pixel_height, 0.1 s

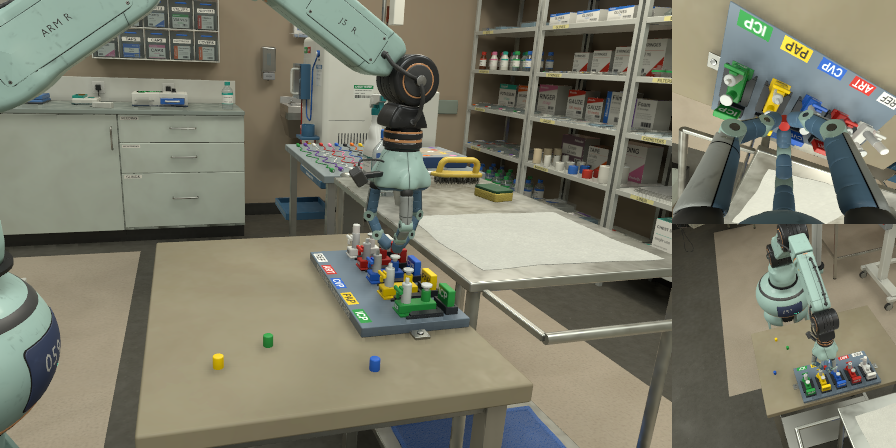R 105 272 844, 0 100 0, -19 0 98, 9, tips 0 -12 146, 11 6 147, -11 6 146. Base. Camera 374, 1 28 96, 100 -4 0

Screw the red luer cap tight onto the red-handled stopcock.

R387236102500455500491t500511495i486491492m512493493 B500500500
